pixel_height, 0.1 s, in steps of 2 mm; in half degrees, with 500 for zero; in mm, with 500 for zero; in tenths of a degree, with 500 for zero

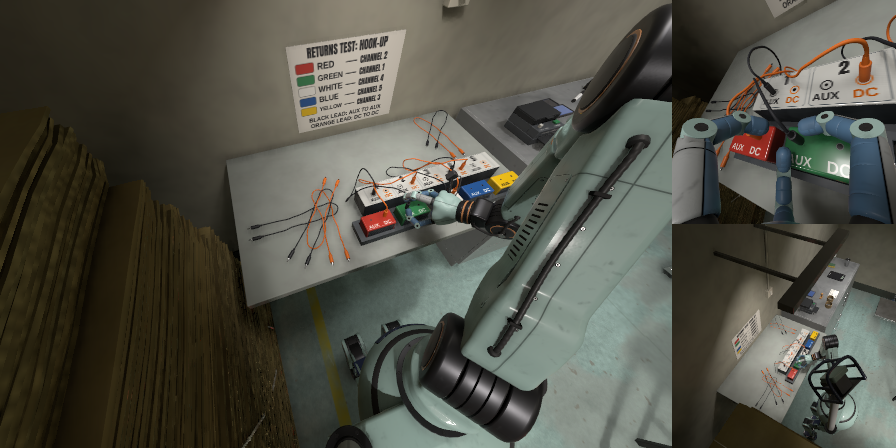R 218 546 421, -70 46 54, 59 80 10, 35, tips 0 -26 133, 22 13 133, -22 12 132. Base. Camera 1503, 0 85 53, 100 0 0

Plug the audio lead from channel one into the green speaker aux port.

R406202479500500500506t500498500i502501500m498501500 B500500500
